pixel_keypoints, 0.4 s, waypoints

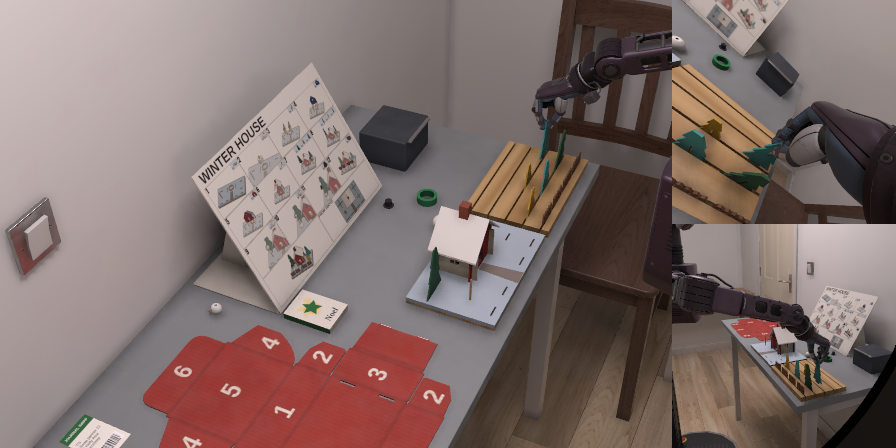R 432 -205 2012, -2 76 66, -88 -32 34, 0, tips 13 33 104, 20 44 106, 5 44 105, -9 34 48, -18 35 43. Base. Camera 1242, -5 -78 -63

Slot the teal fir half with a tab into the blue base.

R717264491712341492702337492t501511495i498494498m500495498r500501499l500501500 B500500500
